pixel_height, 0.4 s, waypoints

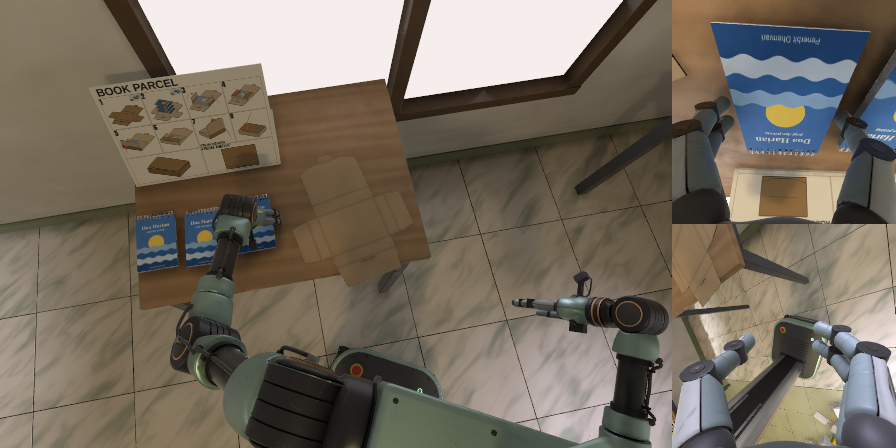R 475 1007 137, -45 87 20, 88 47 -7, 65, tips 0 -41 146, 12 40 147, -12 40 147. L -211 1125 379, -4 98 21, -98 0 -18, 116, tips 0 67 146, 12 -66 147, -12 -66 146. Base. Camera 1151, 1 95 32, 100 -2 0

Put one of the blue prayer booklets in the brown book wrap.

R530305144500500500501t500500500i500500500m500500500 L252221027500499501488t500491500i500509500m500509500 B500500500
